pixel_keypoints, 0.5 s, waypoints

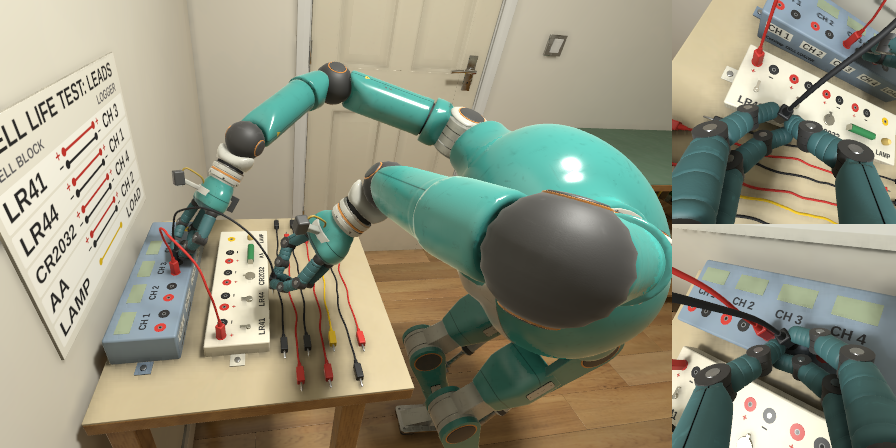R -284 48 689, -48 87 -3, -57 -29 77, 0, tips 0 -8 144, 12 12 147, -12 -5 142. L -93 87 617, -72 61 34, -37 -75 55, 0, tips 0 9 145, 12 -12 147, -12 1 143. Base. Camera 526, 8 -83 -55

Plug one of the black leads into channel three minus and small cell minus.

R380466514351552515348546515t500526484i500469483m500488491 L495513500t500490496i500516493m500503498 B500500500
